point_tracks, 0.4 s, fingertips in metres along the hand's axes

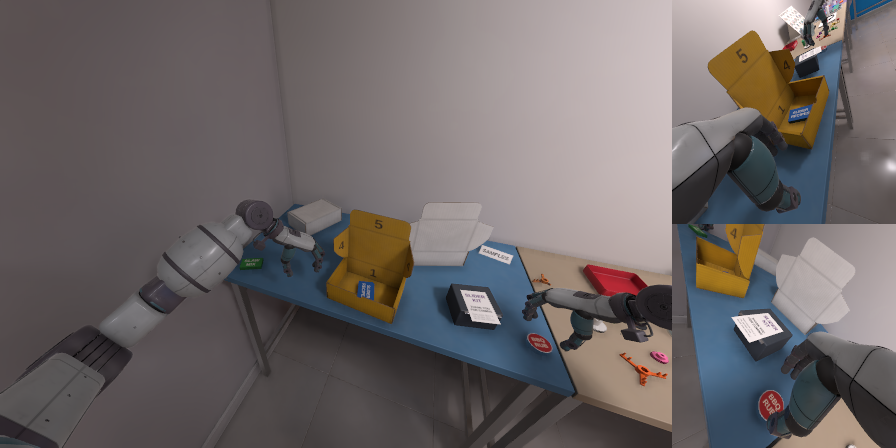R 575 284 634, 0 84 54, -33 -51 79, 71, tips 22 12 153, 30 104 155, 6 104 155. L -110 150 783, 0 84 54, -95 17 -27, 68, tips 21 -14 154, 30 -102 155, 6 -102 155. Base. Head 15 33. Camera 1547, 0 -84 -54
0: (571.1, 298.1, 0.569)
1: (565.6, 343.0, 0.598)
2: (530.3, 313.7, 0.670)
3 thumb: (0.022, 0.012, 0.153)
4 index: (0.030, 0.104, 0.155)
5 middle: (0.006, 0.104, 0.155)
10: (299.1, 239.0, 0.719)
11: (289.0, 270.9, 0.771)
12: (314.9, 264.9, 0.795)
13 thumb: (0.021, -0.014, 0.154)
14 index: (0.030, -0.102, 0.155)
15 middle: (0.006, -0.102, 0.155)
base: (0.000, 0.000, 0.000)
head: (0.260, 0.575)

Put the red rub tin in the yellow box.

0: (571.1, 298.9, 0.570)
1: (566.0, 343.6, 0.599)
2: (530.6, 314.3, 0.672)
10: (282.7, 234.6, 0.738)
11: (275.0, 268.4, 0.781)
12: (298.2, 258.1, 0.825)
